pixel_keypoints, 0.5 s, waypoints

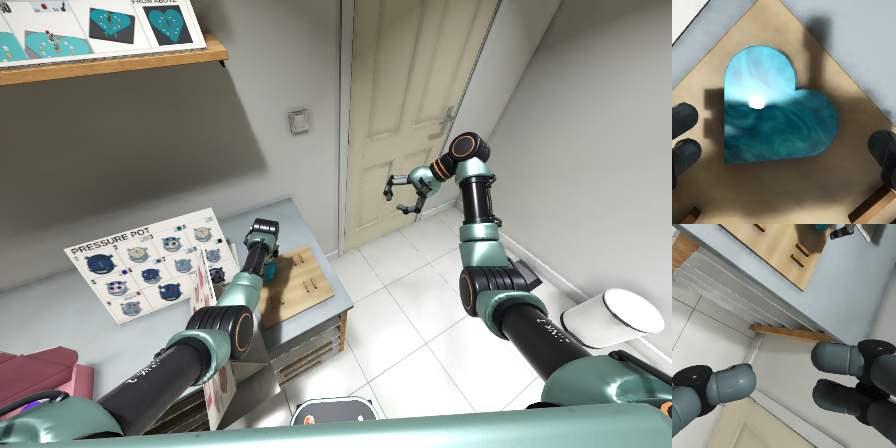R 172 -63 680, -60 46 65, -71 -69 -17, 28, tips 0 -23 130, 12 22 131, -12 23 131. L -265 160 868, -21 60 77, 33 -70 63, 99, tips 0 59 146, 12 -57 147, -12 -58 147. Base. Head -3 48. Camera 1620, 0 -67 -75

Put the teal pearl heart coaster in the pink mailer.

R589433500560474499551461502t500500500i500500500m500500500 L431544534440546533424587528t500500500i500500500m500500500 B500500500
